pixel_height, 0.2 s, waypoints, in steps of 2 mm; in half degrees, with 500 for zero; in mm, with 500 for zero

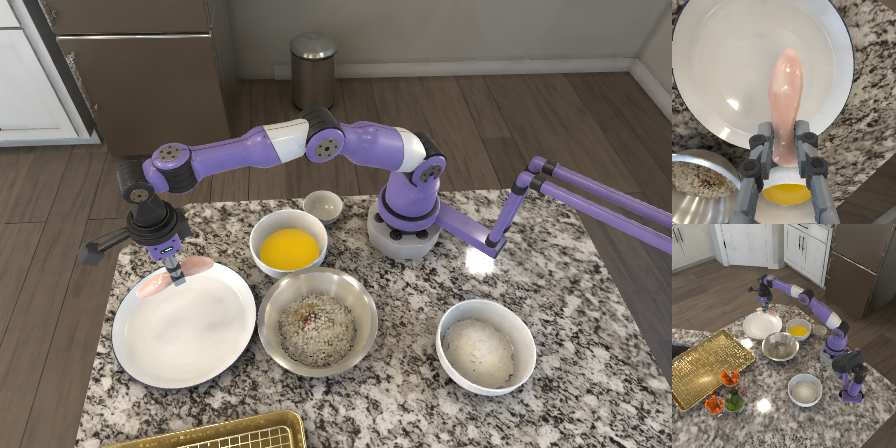R -237 644 403, 0 100 0, -56 0 83, 18. Camera 1688, 3 79 62, 100 -4 0

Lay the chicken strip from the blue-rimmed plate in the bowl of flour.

R175271522500501500499
